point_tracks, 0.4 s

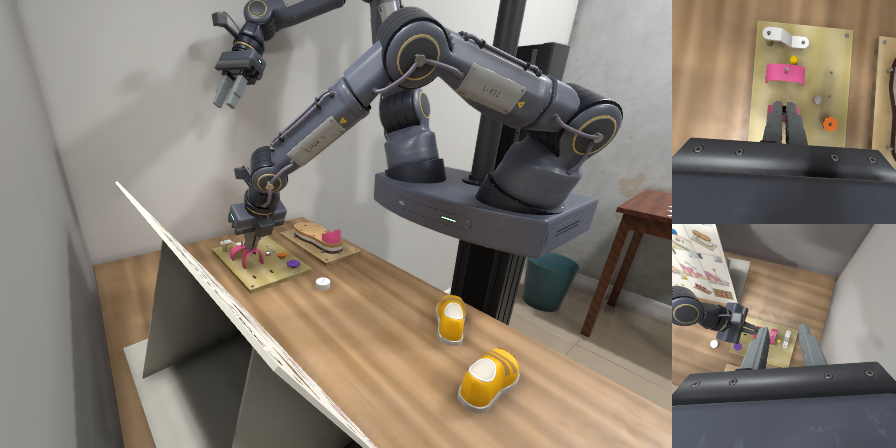R -255 -283 754, -33 93 -16, -84 -21 50, 35. L -198 45 765, -33 65 68, 79 -20 58, 4. Base. Camera 1173, 2 -93 -37
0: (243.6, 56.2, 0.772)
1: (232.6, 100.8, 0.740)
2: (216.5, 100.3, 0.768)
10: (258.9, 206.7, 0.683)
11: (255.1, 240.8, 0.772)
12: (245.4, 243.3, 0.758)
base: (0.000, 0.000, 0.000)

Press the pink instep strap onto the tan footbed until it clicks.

0: (243.5, 56.2, 0.772)
1: (232.5, 100.9, 0.740)
2: (216.4, 100.3, 0.767)
10: (259.1, 203.5, 0.681)
11: (254.4, 238.2, 0.769)
12: (246.4, 240.2, 0.757)
